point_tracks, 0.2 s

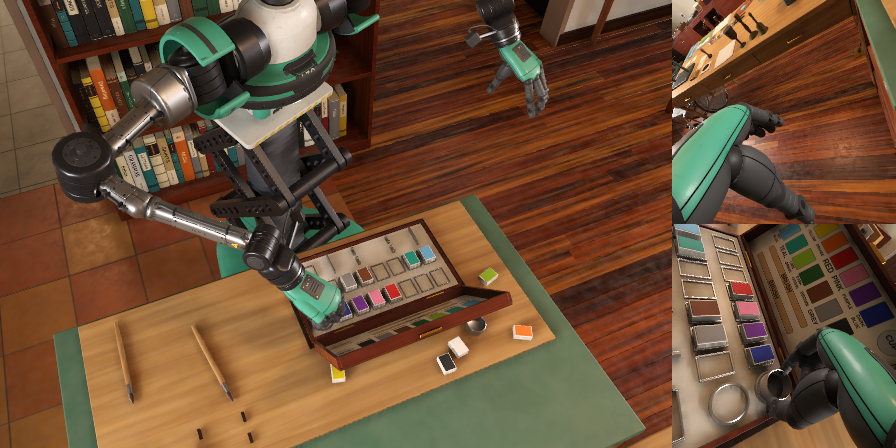R -25 175 1162, -2 59 81, 93 31 -21, 18, tips 15 23 124, 15 68 125, 6 45 62, -10 43 56, -22 42 51. L 407 -286 1397, 1 62 79, -73 -54 43, 96, tips 15 12 123, 21 -106 124, 4 -106 125, -13 -107 122, -28 -104 102. Base. Camera 1075, 0 -61 -79
0: (321.9, 282.2, 1.065)
1: (312.7, 310.3, 1.166)
2: (331.0, 317.1, 1.158)
3: (0.015, 0.023, 0.124)
4: (0.015, 0.068, 0.125)
5: (0.006, 0.045, 0.062)
6: (-0.010, 0.043, 0.056)
7: (-0.022, 0.042, 0.051)
10: (523.5, 56.3, 1.302)
11: (490.1, 88.3, 1.421)
12: (532.7, 111.0, 1.372)
13: (0.015, 0.012, 0.123)
14: (0.021, -0.106, 0.124)
15: (0.004, -0.106, 0.125)
16: (-0.013, -0.107, 0.122)
17: (-0.028, -0.104, 0.102)
base: (0.000, 0.000, 0.000)

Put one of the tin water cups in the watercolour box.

0: (321.9, 283.3, 1.068)
1: (316.3, 312.7, 1.168)
2: (327.4, 316.8, 1.163)
3: (0.016, 0.038, 0.121)
4: (0.017, 0.053, 0.121)
10: (523.5, 56.2, 1.302)
11: (490.1, 88.3, 1.422)
12: (532.7, 110.9, 1.372)
